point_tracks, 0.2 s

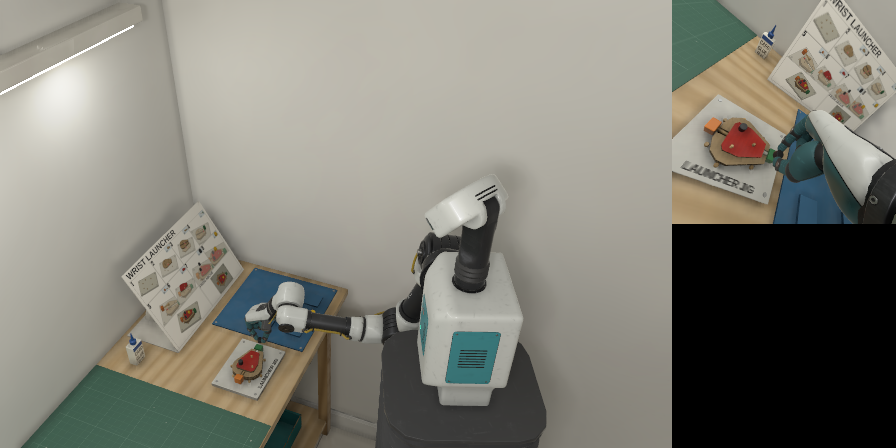R -228 338 1844, -1 80 60, -90 -27 34, 3, tips 15 33 124, 16 57 125, 7 45 63, -10 42 56, -22 42 51. Base. Camera 1450, 1 -80 -59
0: (255.7, 307.5, 1.772)
1: (261.7, 337.7, 1.840)
2: (255.1, 335.2, 1.848)
3: (0.015, 0.033, 0.124)
4: (0.016, 0.057, 0.125)
5: (0.007, 0.045, 0.063)
6: (-0.010, 0.042, 0.056)
7: (-0.022, 0.042, 0.051)
base: (0.000, 0.000, 0.000)

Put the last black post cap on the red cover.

0: (248.5, 319.7, 1.731)
1: (254.6, 350.2, 1.798)
2: (248.5, 348.2, 1.804)
3: (0.016, 0.044, 0.121)
4: (0.018, 0.046, 0.121)
7: (-0.021, 0.041, 0.051)
